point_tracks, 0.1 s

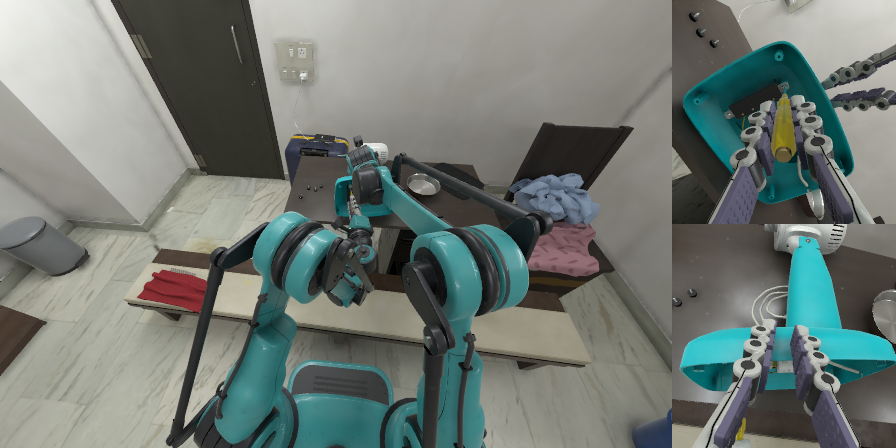R 95 -191 883, 11 -10 99, 99 8 -10, 17. L 59 -76 858, -8 -69 72, 26 -71 -65, 14. Camera 766, 0 -64 -77
0: (360.6, 166.7, 0.764)
1: (355.7, 170.8, 0.885)
2: (365.8, 171.4, 0.881)
10: (356.2, 225.3, 0.772)
11: (353.0, 198.2, 0.847)
12: (350.0, 205.5, 0.869)

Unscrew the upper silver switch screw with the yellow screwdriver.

0: (360.6, 167.1, 0.766)
1: (355.7, 171.4, 0.887)
2: (365.7, 172.1, 0.883)
10: (356.2, 224.8, 0.775)
11: (351.7, 199.5, 0.854)
12: (351.1, 203.8, 0.868)
